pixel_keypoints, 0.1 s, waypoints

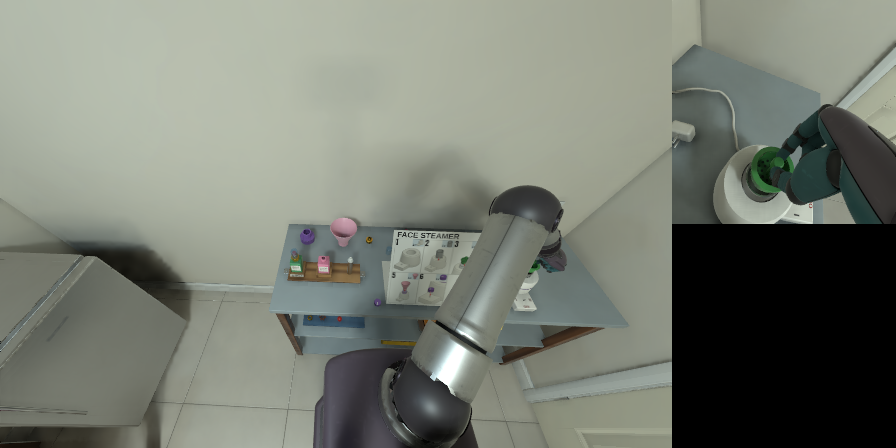R 710 133 829, 7 46 89, 98 15 -15, 1, tips 15 36 123, 16 59 124, 7 45 63, -10 43 56, -22 42 50. Base. Head 0 49. Camera 874, 0 -66 -75

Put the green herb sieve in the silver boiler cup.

R720539512692555510696557512t501513496i502487496m500500500r500500500l501499501 B500500500 E495500
